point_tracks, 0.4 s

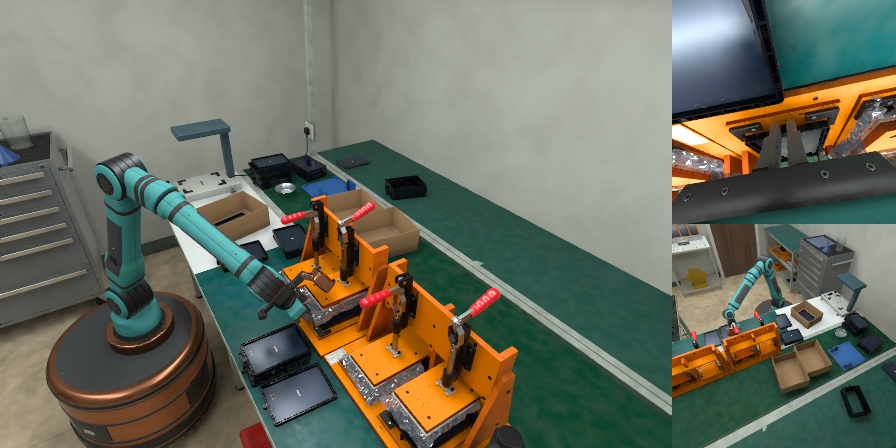R -86 290 1266, 47 55 69, -53 -45 72, 9. Base. Camera 967, -1 -84 -54
0: (286.4, 299.3, 1.183)
1: (309.9, 318.4, 1.255)
2: (305.4, 312.7, 1.276)
base: (0.000, 0.000, 0.000)

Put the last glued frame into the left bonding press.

0: (286.1, 301.7, 1.187)
1: (309.6, 319.0, 1.263)
2: (306.6, 315.0, 1.277)
